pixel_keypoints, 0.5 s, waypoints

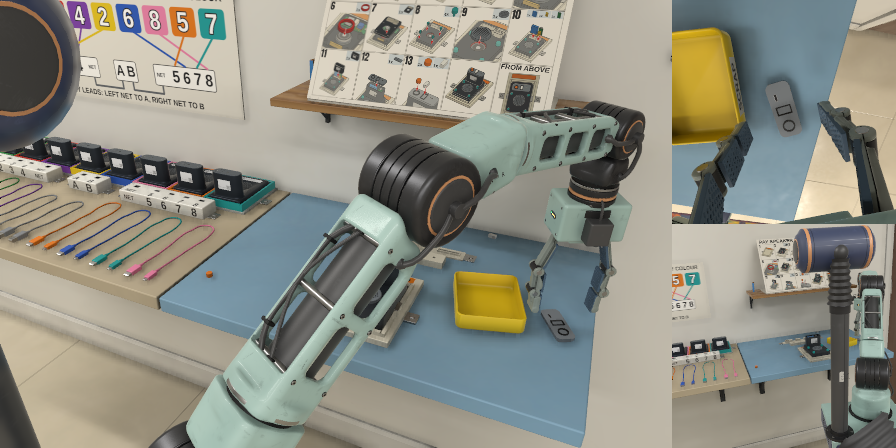R 361 118 862, 0 87 49, 100 0 1, 80. Base. Camera 578, -1 -88 -48

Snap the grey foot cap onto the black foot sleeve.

R741512505694611501755609505 B500500500
